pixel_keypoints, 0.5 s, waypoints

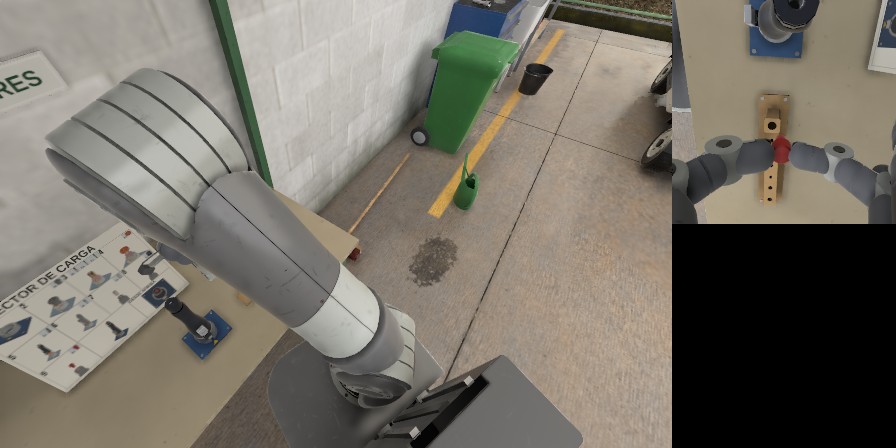R -363 120 765, -1 59 81, -81 -48 35, 10, tips 0 -19 157, 30 101 174, 0 14 159, -30 94 176. Base. Camera 943, 0 -60 -80

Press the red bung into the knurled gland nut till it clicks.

R306570419334606430329600426t500510494i500506495m500483490r500500500 B500500500
